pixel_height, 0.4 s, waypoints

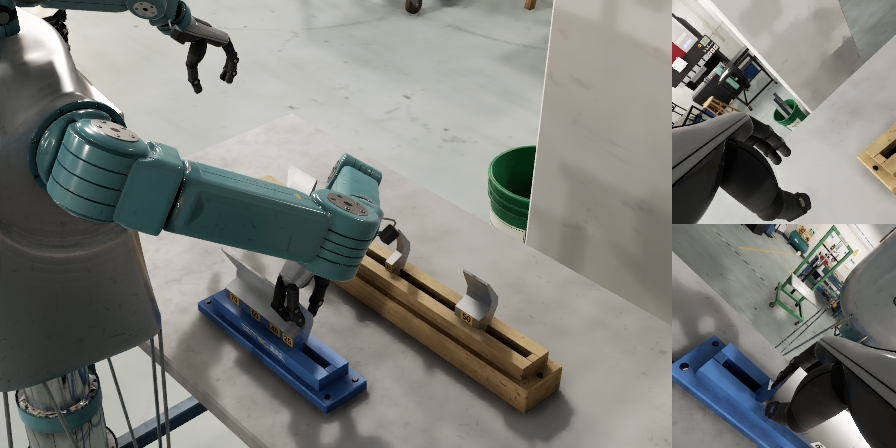R -57 1025 1248, -4 100 1, -77 -3 -64, 11, tips 15 32 124, 21 57 125, 4 58 125. L -234 869 1735, 0 100 0, -75 0 -66, 50, tips 15 -14 124, 21 -79 125, 4 -79 125. Base. Camera 1111, 0 57 82, 100 1 0

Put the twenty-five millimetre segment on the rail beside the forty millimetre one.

R302313087499499499506t500497500i500503500m500504500 L212080243500500500501t500500500i500500500m500500500 B500500500
